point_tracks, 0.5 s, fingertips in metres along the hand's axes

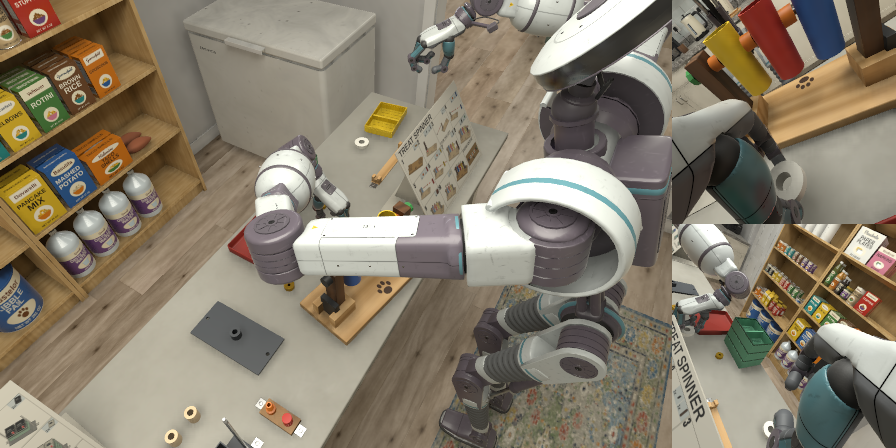R 274 -463 1366, -14 68 72, -98 -2 -18, 15, tips 24 33 133, 26 83 135, 9 54 93. L -7 1 1362, 6 64 76, -87 -34 35, 28, tips 22 -24 153, 22 -90 154, 9 -54 82. Base. Camera 1907, -6 -65 -76
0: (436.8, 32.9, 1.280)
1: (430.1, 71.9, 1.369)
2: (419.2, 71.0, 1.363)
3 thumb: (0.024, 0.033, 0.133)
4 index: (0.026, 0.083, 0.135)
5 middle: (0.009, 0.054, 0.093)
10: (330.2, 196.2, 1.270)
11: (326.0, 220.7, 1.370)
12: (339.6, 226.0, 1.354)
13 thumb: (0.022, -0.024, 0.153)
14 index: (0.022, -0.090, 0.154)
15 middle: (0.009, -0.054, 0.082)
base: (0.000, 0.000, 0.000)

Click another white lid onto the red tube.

0: (436.9, 32.8, 1.279)
1: (430.2, 71.8, 1.369)
2: (419.3, 70.9, 1.363)
3 thumb: (0.025, 0.033, 0.133)
4 index: (0.026, 0.084, 0.135)
5 middle: (0.009, 0.055, 0.093)
10: (338.6, 177.8, 1.161)
11: (336.9, 206.4, 1.259)
12: (346.8, 210.7, 1.246)
13 thumb: (0.023, -0.045, 0.149)
14 index: (0.025, -0.068, 0.150)
15 middle: (0.009, -0.056, 0.078)
